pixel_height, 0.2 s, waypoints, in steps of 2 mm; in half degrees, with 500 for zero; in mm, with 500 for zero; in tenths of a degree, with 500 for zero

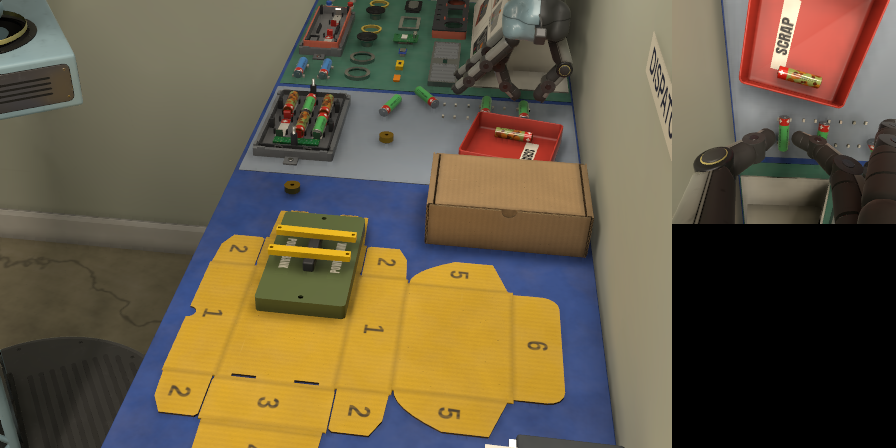R 339 723 1480, 1 100 0, -99 1 16, 21, tips 0 -24 176, 30 121 160, 0 21 178, -30 120 161. Base. Camera 1610, 0 57 82, 100 0 0

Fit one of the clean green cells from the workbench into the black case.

R526088443500500500502t500500501i500503497m500501501r500503497 B501500500
